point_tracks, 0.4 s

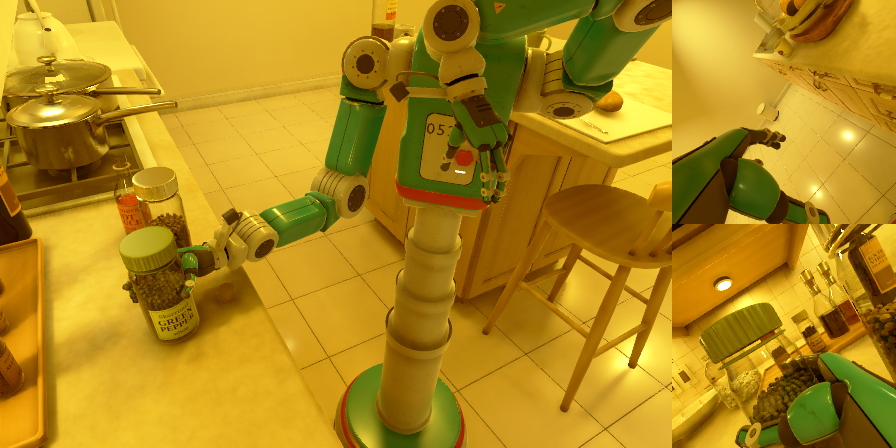R -218 81 543, -11 58 -81, -99 -14 4, 57, tips 14 -5 81, 14 65 83, 3 58 84, -8 59 81, -17 63 70. L 150 -50 509, -2 81 59, -47 -53 71, 63, tips 10 8 81, 16 -69 82, 4 -70 83, -7 -26 44, -14 -26 40. Camera 463, 2 -81 -59
0: (192.6, 231.1, 0.640)
1: (187.2, 294.5, 0.542)
2: (125.5, 285.4, 0.545)
3: (0.014, -0.005, 0.081)
4: (0.014, 0.065, 0.083)
5: (0.003, 0.058, 0.084)
6: (-0.008, 0.059, 0.081)
7: (-0.017, 0.063, 0.070)
10: (490.3, 73.6, 0.439)
11: (443.2, 163.4, 0.539)
12: (492.8, 197.0, 0.480)
13: (0.010, 0.008, 0.081)
14: (0.016, -0.069, 0.082)
15: (0.004, -0.070, 0.083)
16: (-0.007, -0.026, 0.044)
17: (-0.014, -0.026, 0.040)

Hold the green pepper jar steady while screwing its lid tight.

0: (193.4, 231.0, 0.641)
1: (190.7, 294.7, 0.543)
2: (124.1, 285.0, 0.546)
3: (0.013, -0.026, 0.068)
4: (0.014, 0.088, 0.068)
5: (0.002, 0.082, 0.075)
6: (-0.008, 0.082, 0.073)
7: (-0.019, 0.080, 0.057)
10: (491.1, 73.7, 0.439)
11: (441.7, 164.0, 0.537)
12: (495.5, 196.4, 0.481)
13: (0.011, 0.008, 0.081)
15: (0.003, -0.070, 0.083)
